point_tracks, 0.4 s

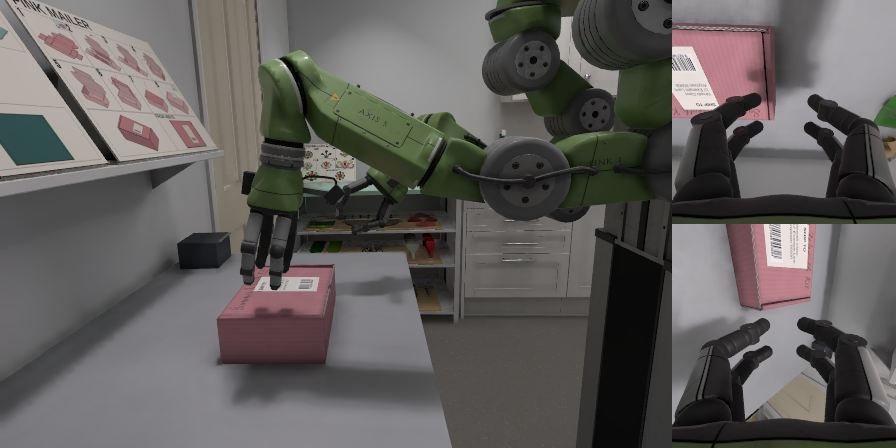R 28 -7 886, -70 71 12, -72 -69 -11, 30, tips 18 -23 147, 18 23 147, -18 23 147, -18 -23 146. L -98 65 605, -16 96 23, -6 22 -97, 51, tips 19 34 147, 18 -33 147, -18 -33 146, -18 34 146. Base. Camera 1215, -4 -98 -22
0: (388.6, 178.7, 0.873)
1: (356.6, 227.8, 0.889)
2: (339.7, 211.6, 0.884)
3: (0.018, -0.023, 0.147)
4: (0.018, 0.023, 0.147)
5: (-0.018, 0.023, 0.147)
6: (-0.018, -0.023, 0.146)
10: (277.4, 186.1, 0.577)
11: (261.3, 276.5, 0.570)
12: (271.9, 260.4, 0.639)
13: (0.019, 0.034, 0.147)
14: (0.018, -0.033, 0.147)
15: (-0.018, -0.033, 0.146)
16: (-0.018, 0.034, 0.146)
base: (0.000, 0.000, 0.000)

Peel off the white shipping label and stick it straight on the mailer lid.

0: (388.7, 178.7, 0.873)
1: (356.7, 227.9, 0.889)
2: (339.8, 211.6, 0.884)
6: (-0.018, -0.023, 0.147)
10: (276.6, 186.1, 0.574)
11: (260.0, 277.0, 0.566)
12: (270.5, 260.9, 0.635)
14: (0.018, -0.034, 0.147)
15: (-0.018, -0.034, 0.146)
16: (-0.018, 0.033, 0.147)
